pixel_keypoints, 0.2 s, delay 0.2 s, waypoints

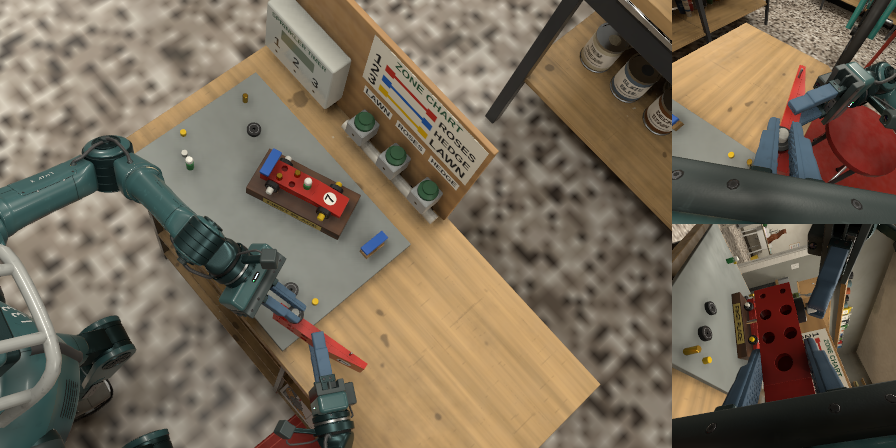R -33 201 1258, -20 -93 30, 14 -33 -93, 44. L -68 143 1220, 66 57 49, -45 82 -35, 12. Base. Camera 1420, 12 -33 -94

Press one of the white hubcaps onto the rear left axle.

R494782499478680496482670503 L405572502455636504460620501 B500500500
